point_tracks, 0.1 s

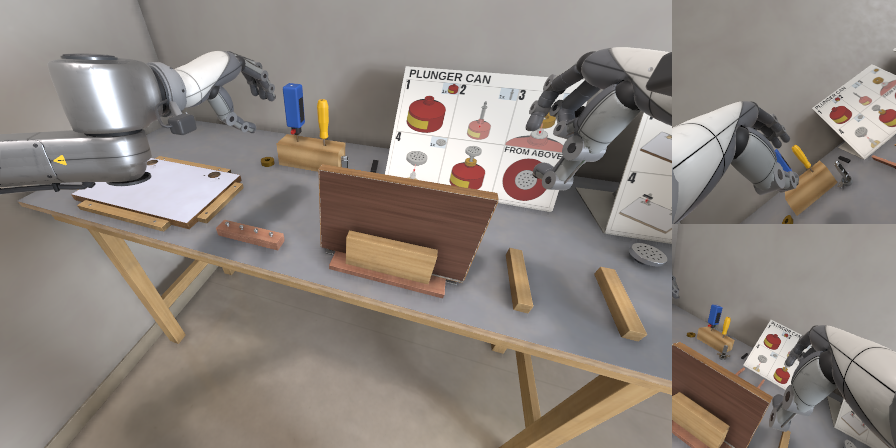R 223 -85 331, -17 39 90, 18 -89 42, 31, tips 14 18 123, 16 84 125, 7 47 80, -11 44 71. L -138 -203 520, 36 20 91, -40 92 -4, 47, tips 13 -19 134, 25 -83 135, 6 -83 135, -11 -83 131. Base. Camera 451, 0 -76 -65
0: (657.0, 49.1, 0.222)
1: (535.5, 166.1, 0.320)
2: (530.7, 130.4, 0.341)
3: (0.014, 0.018, 0.123)
4: (0.016, 0.084, 0.125)
5: (0.007, 0.047, 0.080)
6: (-0.011, 0.044, 0.071)
10: (205.6, 61.5, 0.410)
11: (249.2, 125.9, 0.519)
12: (264.7, 91.7, 0.522)
13: (0.013, -0.019, 0.134)
14: (0.025, -0.083, 0.135)
15: (0.006, -0.083, 0.135)
16: (-0.011, -0.083, 0.131)
base: (0.000, 0.000, 0.000)

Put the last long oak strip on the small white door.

done
